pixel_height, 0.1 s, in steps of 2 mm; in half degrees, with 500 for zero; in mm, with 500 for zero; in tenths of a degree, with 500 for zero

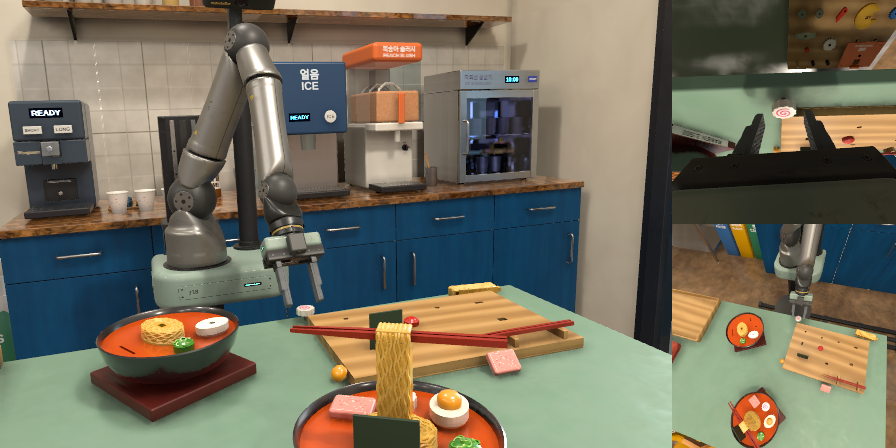R -72 322 966, 22 82 -52, 92 0 39, 50. Base. Camera 1224, -1 19 98, 100 3 0

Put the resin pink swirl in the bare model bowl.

R304301447500500500500
